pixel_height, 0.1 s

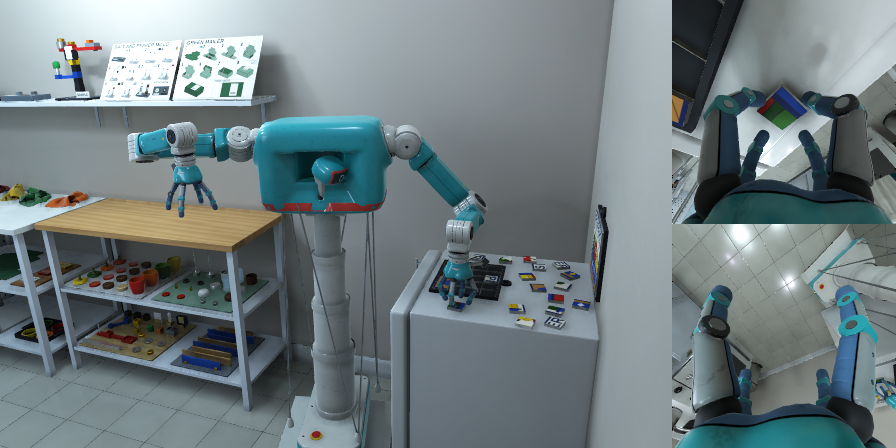R -450 422 1507, 0 100 0, 99 0 -14, 126, tips 0 -73 123, 72 0 123, 0 72 123, -72 0 123. L 335 724 1433, 0 100 -1, 85 0 -52, 56, tips 0 34 123, 34 0 123, 0 -35 123, -35 0 123. Base. Camera 756, -1 31 95, 100 4 0

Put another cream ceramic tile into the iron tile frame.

R191205334i500500500r500500500 L456302019500499500501t500500500i500500500m500500500r500500500 B500500500
